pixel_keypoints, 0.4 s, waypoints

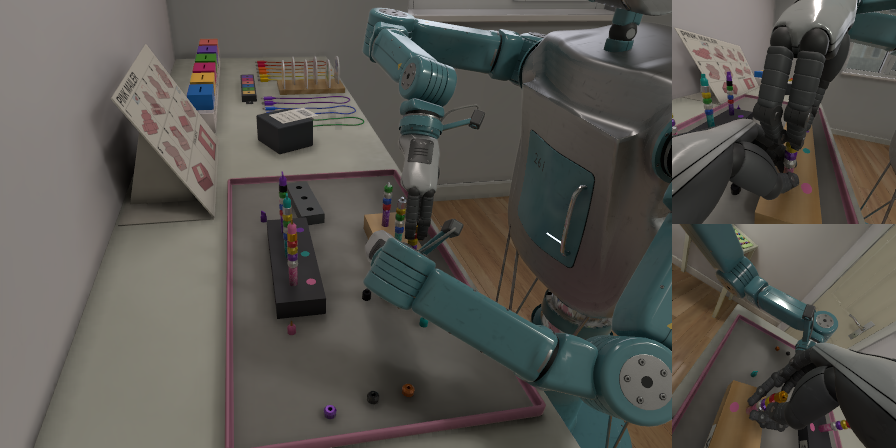R 127 3 769, -2 84 54, -22 53 -82, 22, tips 15 28 124, 23 65 125, 7 66 125. L 123 64 806, 55 32 78, 65 43 -63, 6, tips 15 -36 124, 24 -56 125, 7 -59 125. Base. Camera 547, 3 -84 -54

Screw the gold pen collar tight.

R588397500572495491585509507t500505500i500493500m500495500 L538525500578561503568552498t501486495i498507497m499509496
